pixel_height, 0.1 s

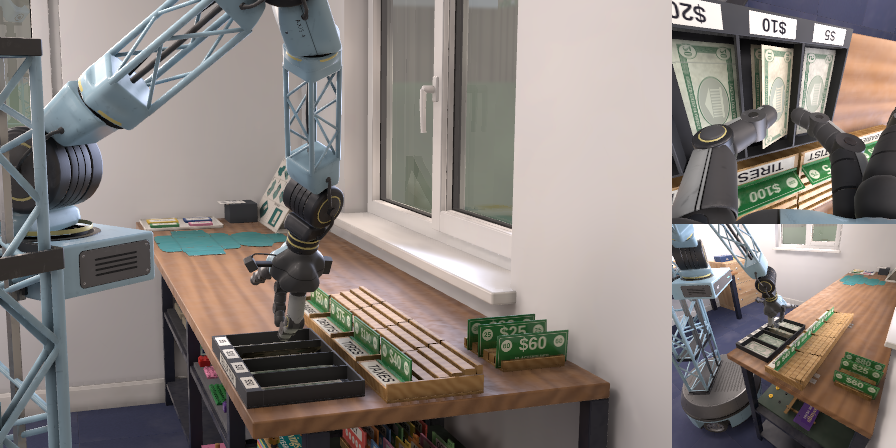R -103 455 1696, -22 91 35, -27 -41 87, 16, tips 0 -21 176, 30 125 157, 0 19 178, -30 125 157. Base. Camera 539, 0 15 99, 100 0 0

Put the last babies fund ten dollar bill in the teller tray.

R276298131494501495519t500489500i500500501m500511500 B500500500
